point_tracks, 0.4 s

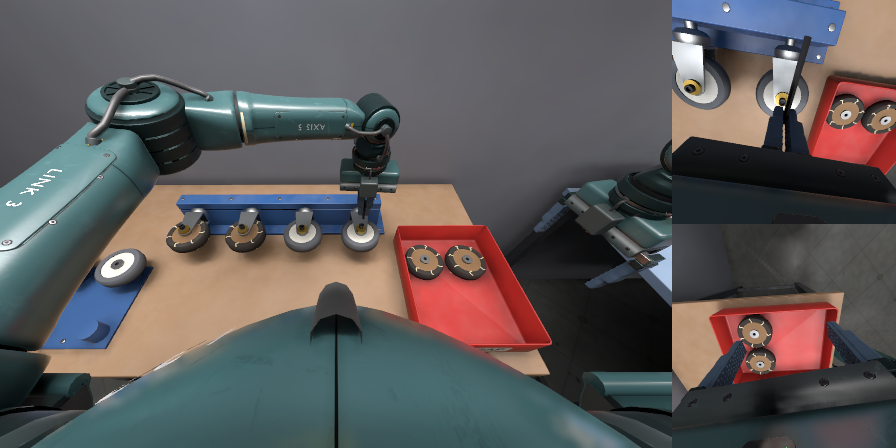R 419 50 405, 0 64 77, 17 75 -63, 109. L 65 -34 519, 1 64 77, 100 5 -6, 5. Base. Head 0 50. Camera 549, 0 -64 -77
0: (634.6, 203.6, 0.313)
1: (540.1, 223.8, 0.446)
2: (599.5, 283.7, 0.364)
10: (368.7, 164.6, 0.427)
11: (368.7, 208.4, 0.519)
12: (357.7, 207.9, 0.520)
base: (0.000, 0.000, 0.000)
head: (0.001, 0.871)

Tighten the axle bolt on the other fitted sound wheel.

0: (634.8, 203.9, 0.313)
1: (540.1, 223.8, 0.446)
2: (599.4, 283.9, 0.364)
10: (366.5, 168.9, 0.446)
11: (366.2, 212.0, 0.534)
12: (357.8, 212.3, 0.534)
head: (0.003, 0.871)
